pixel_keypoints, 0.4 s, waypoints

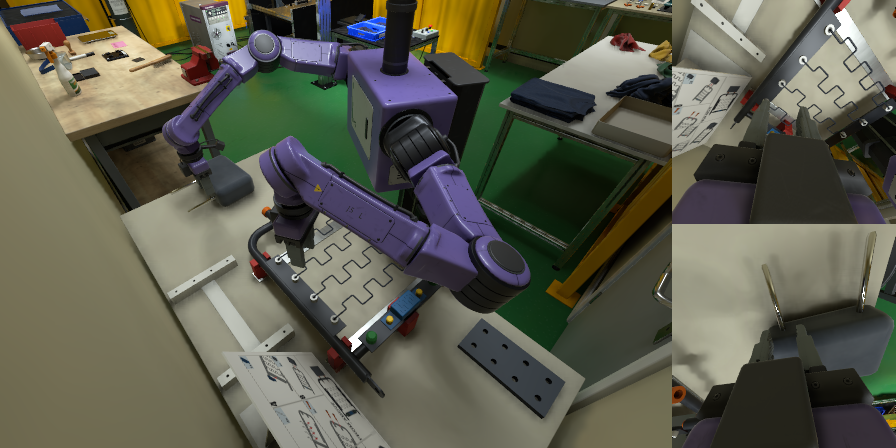R -426 -121 1034, 3 65 76, -66 -56 50, 35. L -67 56 636, 2 69 72, 31 -69 65, 40. Base. Camera 750, -2 -69 -73

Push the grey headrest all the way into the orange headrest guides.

R355403499373454496365440501 L459476500 B500500500
